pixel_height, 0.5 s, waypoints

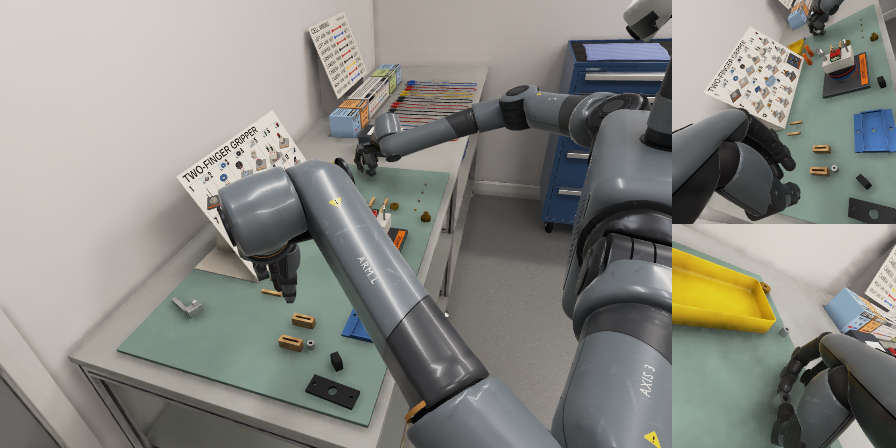R 42 641 1251, -3 100 5, -42 -6 91, 1, tips 16 33 107, 25 56 109, 6 44 65, -13 41 58. L -108 408 458, 0 100 0, 27 0 -96, 12, tips 17 -32 123, 25 -62 125, 6 -61 124, -13 -40 66. Base. Camera 660, -5 55 83, 100 9 0

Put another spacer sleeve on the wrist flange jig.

R365165044500500500499t502505498i500495497m500500499r500501499 L286286252500500500499t500500500i500501500m500501500r500500500 B500500500
